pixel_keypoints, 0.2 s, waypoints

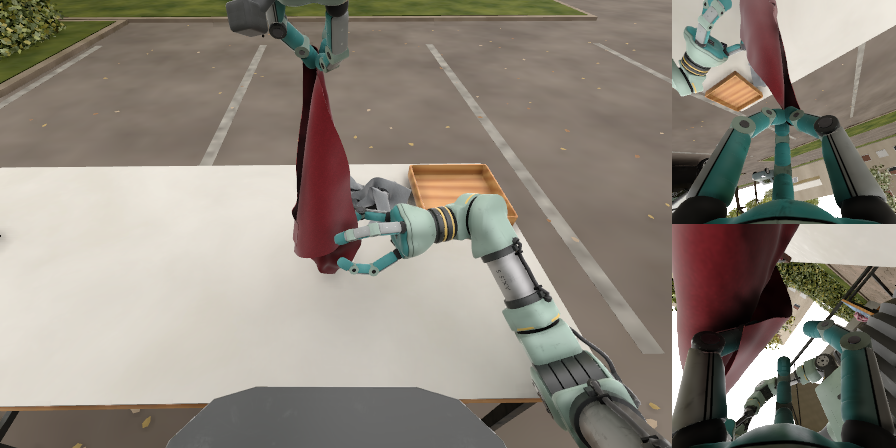R 12 31 518, -98 18 -8, 18 70 -69, 51, tips 0 -34 147, 29 17 147, -29 17 147. L -18 -189 353, 0 26 97, -100 0 0, 0, tips 0 8 148, 4 -2 145, -6 -6 149. Base. Head 0 45. Camera 1397, 0 -71 -71

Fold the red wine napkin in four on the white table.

R576507501503505498511550505t500502500i498499500m502499500 L475103500469247500498247500t500482490i484510488m521514485 B500500500 E500500
